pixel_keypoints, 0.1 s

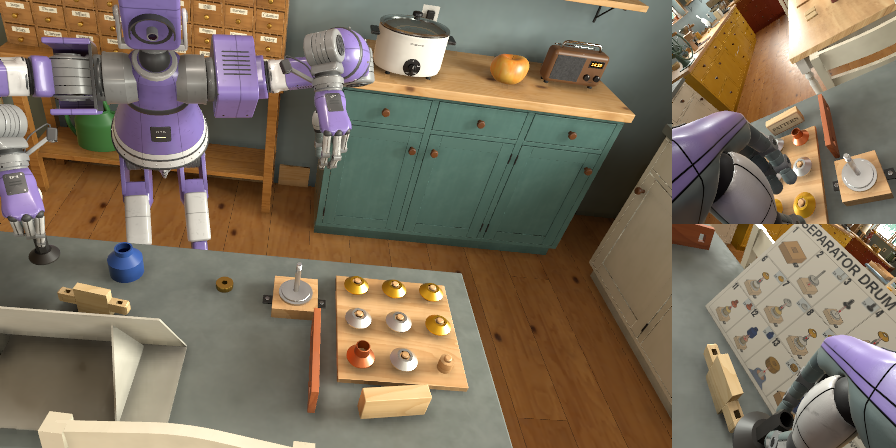R -575 25 1000, -14 77 62, 50 60 -62, 6, tips 15 32 124, 16 62 125, 7 45 63, -10 42 56. L -28 -142 1102, -14 77 63, -35 -63 69, 28, tips 15 -25 125, 24 -68 125, 6 -68 126, -10 -40 66. Base. Camera 888, 14 -77 -62

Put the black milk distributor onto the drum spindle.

R191442500205513498206522502t501513496i502488496m500500500r500500500 L493323501483391499490407503t500500500i500501500r500500500 B501529489
